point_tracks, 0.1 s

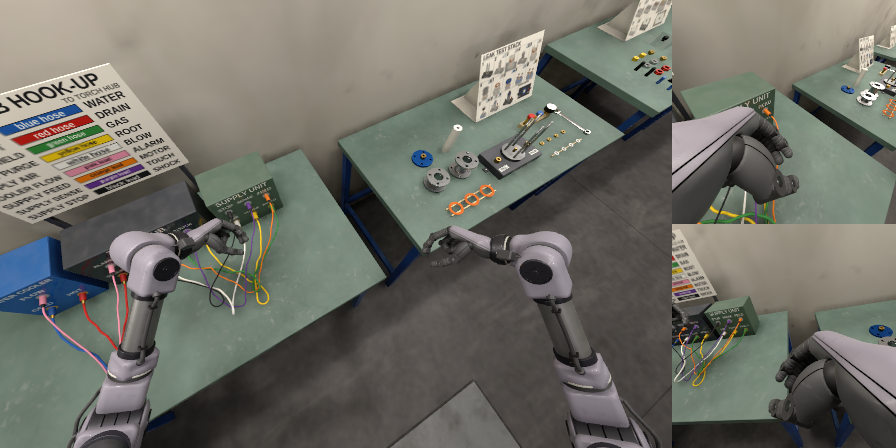R 242 82 622, -63 57 52, -27 -79 55, 23, tips 15 28 125, 22 66 125, 5 66 125, -11 40 66, -27 38 59. L -257 57 660, 61 46 64, 3 80 -60, 23, tips 15 -28 125, 22 -66 126, 5 -65 125, -11 -40 66, -27 -38 59. Base. Head 0 64. Camera 874, 0 -44 -90
0: (474.2, 228.9, 0.560)
1: (434.5, 262.9, 0.610)
2: (426.3, 248.3, 0.633)
3: (0.015, 0.028, 0.125)
4: (0.022, 0.066, 0.125)
5: (0.005, 0.066, 0.125)
6: (-0.011, 0.040, 0.066)
7: (-0.027, 0.038, 0.059)
10: (196.3, 223.6, 0.583)
11: (238.1, 250.9, 0.647)
12: (241.3, 237.5, 0.673)
13: (0.015, -0.028, 0.125)
14: (0.022, -0.066, 0.126)
15: (0.005, -0.065, 0.125)
16: (-0.011, -0.040, 0.066)
17: (-0.027, -0.038, 0.059)
base: (0.000, 0.000, 0.000)
head: (0.000, 1.116)

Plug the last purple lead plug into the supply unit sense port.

0: (474.0, 228.9, 0.560)
1: (434.4, 262.9, 0.610)
2: (426.2, 248.3, 0.634)
4: (0.022, 0.065, 0.125)
6: (-0.012, 0.040, 0.066)
10: (195.1, 226.3, 0.572)
11: (236.2, 257.0, 0.628)
12: (242.2, 242.8, 0.653)
13: (0.015, -0.027, 0.124)
head: (0.001, 1.116)
